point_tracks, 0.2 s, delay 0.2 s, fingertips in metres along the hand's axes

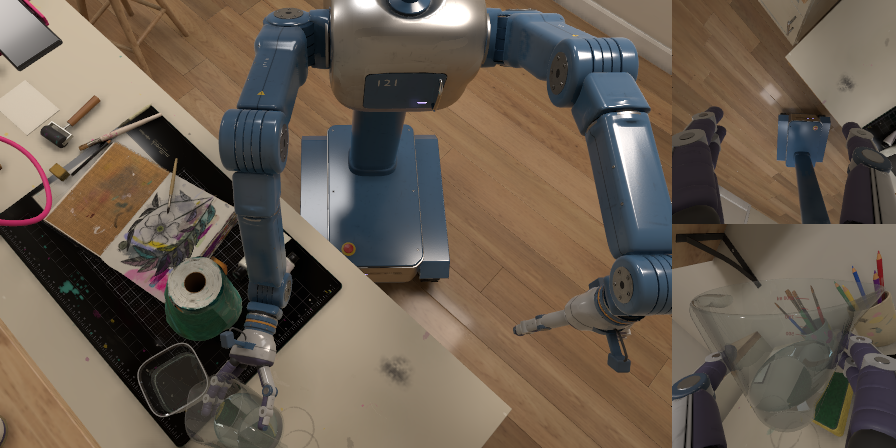R -174 337 919, -20 91 -35, -83 3 56, 108, tips 0 -61 147, 12 66 147, -12 63 147. L 367 165 816, 0 40 91, -100 1 -1, 126, tips 0 75 145, 12 -74 147, -12 -74 147. Camera 1896, 0 -39 -92
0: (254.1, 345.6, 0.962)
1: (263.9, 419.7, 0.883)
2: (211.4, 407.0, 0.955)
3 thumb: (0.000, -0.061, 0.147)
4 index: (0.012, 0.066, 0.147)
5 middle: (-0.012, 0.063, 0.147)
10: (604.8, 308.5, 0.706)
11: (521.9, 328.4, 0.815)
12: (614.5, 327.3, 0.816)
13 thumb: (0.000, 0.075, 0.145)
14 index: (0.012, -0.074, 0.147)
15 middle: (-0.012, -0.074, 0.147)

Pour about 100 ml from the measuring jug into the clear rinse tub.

0: (241.9, 350.7, 0.960)
1: (230.0, 423.2, 0.874)
2: (194.5, 406.6, 0.953)
3 thumb: (0.000, -0.027, 0.147)
4 index: (0.012, 0.043, 0.152)
5 middle: (-0.012, 0.031, 0.149)
10: (604.8, 307.9, 0.706)
11: (522.0, 327.8, 0.816)
12: (614.5, 326.7, 0.817)
